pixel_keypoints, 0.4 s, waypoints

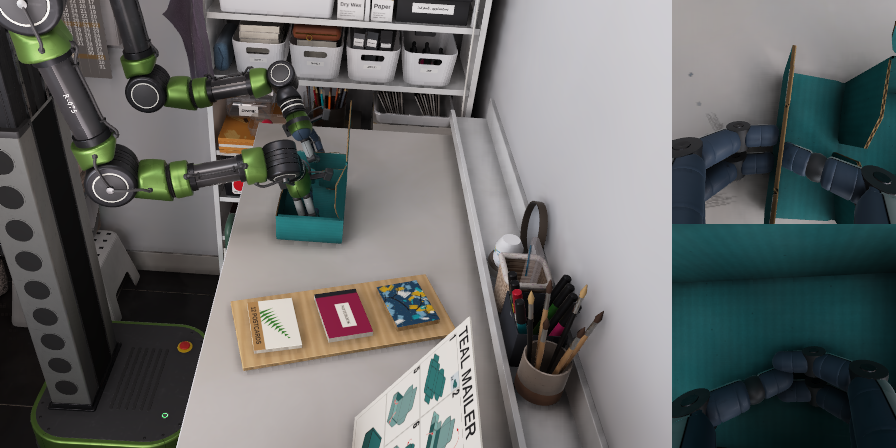R -56 -21 1581, 27 71 65, 3 67 -75, 0, tips 0 -2 125, 12 0 129, -12 1 125. L -44 -159 1715, 41 78 47, 0 51 -86, 0, tips 0 3 124, 12 -11 131, -12 -13 129. Base. Camera 923, 5 -80 -59

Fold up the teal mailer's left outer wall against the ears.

R460436505475486507475497504t500495502i500503501m500504505 L461344484482404487481398487t500493496i500516491m500508496 B500500500
